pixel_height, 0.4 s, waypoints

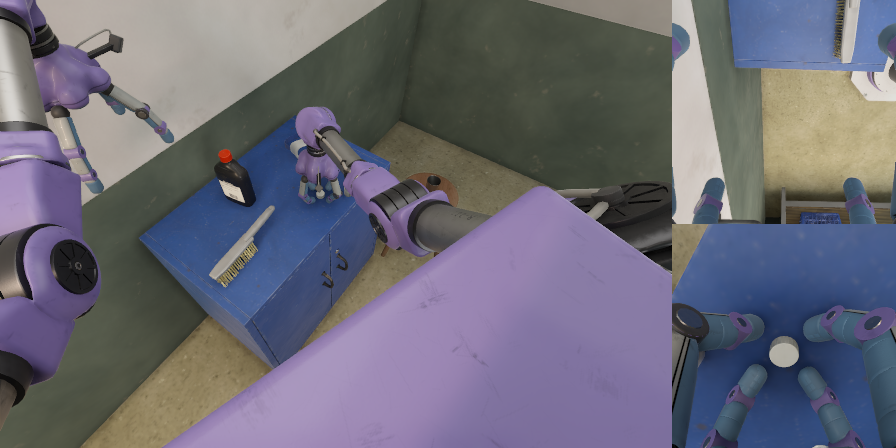R -50 821 695, 0 100 0, -74 0 67, 54, tips 0 -38 179, 36 1 178, -3 36 178, -36 -1 179. L -441 435 494, 0 100 0, 98 0 18, 195, tips 0 110 179, 110 0 179, 0 -110 179, -110 0 179. Camera 839, 0 82 57, 100 0 0

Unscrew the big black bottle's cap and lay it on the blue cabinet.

R318185046501495501522t500490500i512499500m503512501r487502500 L106141404
